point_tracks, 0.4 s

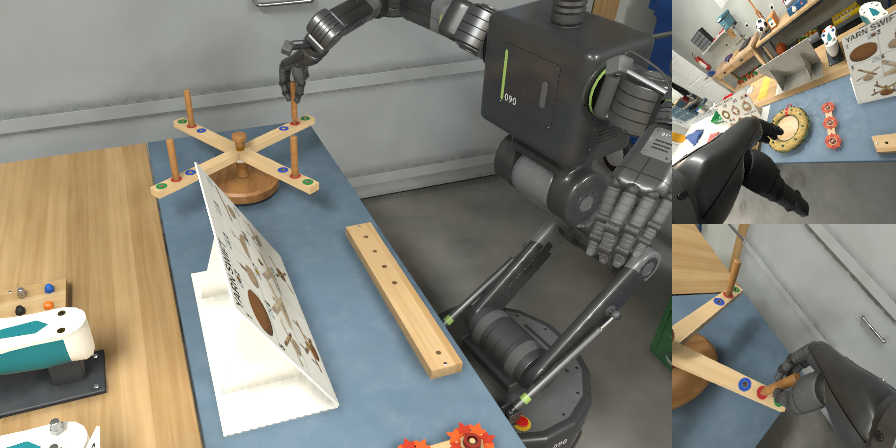R -108 -326 1614, -1 82 57, -68 -42 60, 8, tips 15 35 124, 24 57 125, 6 58 125, -10 43 56, -22 42 51. L 361 6 804, -1 82 58, 70 -41 59, 96, tips 15 12 123, 21 -106 124, 4 -106 125, -13 -107 122, -28 -104 102. Base. Camera 852, 0 -82 -58
0: (291.8, 49.8, 1.546)
1: (296.4, 97.3, 1.606)
2: (289.5, 94.0, 1.622)
3: (0.015, 0.035, 0.124)
4: (0.024, 0.057, 0.125)
5: (0.006, 0.058, 0.125)
6: (-0.010, 0.043, 0.056)
7: (-0.022, 0.042, 0.051)
10: (645.6, 144.4, 0.734)
11: (637.2, 210.2, 0.837)
12: (597.4, 247.6, 0.770)
13: (0.015, 0.012, 0.123)
14: (0.021, -0.106, 0.124)
15: (0.004, -0.106, 0.125)
16: (-0.013, -0.107, 0.122)
17: (-0.028, -0.104, 0.102)
base: (0.000, 0.000, 0.000)

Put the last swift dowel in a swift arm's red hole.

0: (291.9, 54.7, 1.553)
1: (295.6, 101.4, 1.616)
2: (290.6, 99.0, 1.628)
3: (0.016, 0.046, 0.121)
4: (0.023, 0.052, 0.123)
5: (0.005, 0.052, 0.122)
6: (-0.011, 0.043, 0.056)
7: (-0.022, 0.041, 0.051)
10: (645.6, 144.6, 0.734)
11: (637.3, 210.3, 0.837)
12: (597.4, 247.8, 0.769)
